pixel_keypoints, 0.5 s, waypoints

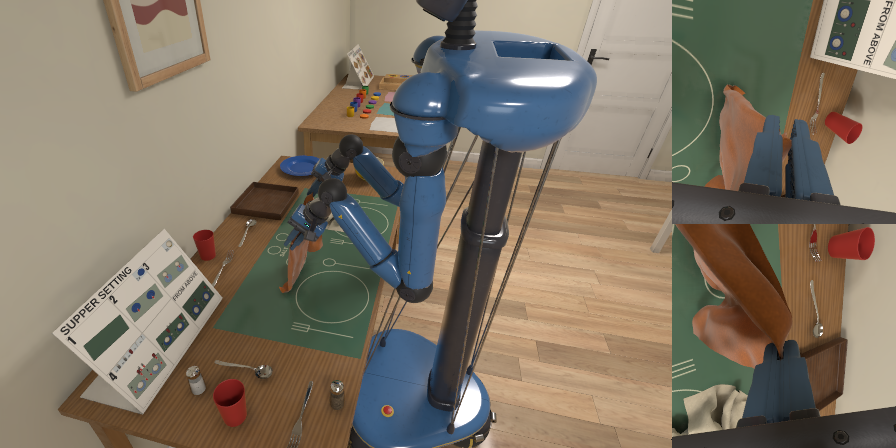R -82 -108 1351, -58 59 57, -80 -53 -27, 3. L -130 55 1154, -54 61 58, -80 -58 -15, 10. Base. Camera 1719, -1 -83 -56

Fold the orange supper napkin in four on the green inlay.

R489414503471449502467447504 L467482494442515495449522494 B500500500
